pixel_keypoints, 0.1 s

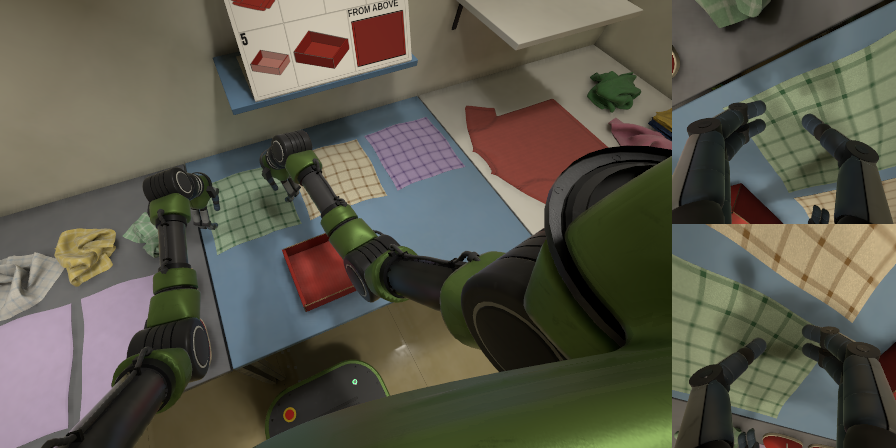R -160 -98 959, 0 51 86, 82 50 -29, 39, tips 0 -29 146, 12 28 147, -12 27 147. L -351 -25 917, 0 51 86, 11 -86 50, 39, tips 0 29 146, 12 -28 146, -12 -28 147. Base. Camera 842, 0 -50 -86

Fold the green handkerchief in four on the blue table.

R435405529435436529450453524t500499501i500499500m500500500 L362441532380464530375493527t500501501i500499500m500500500 B500500500
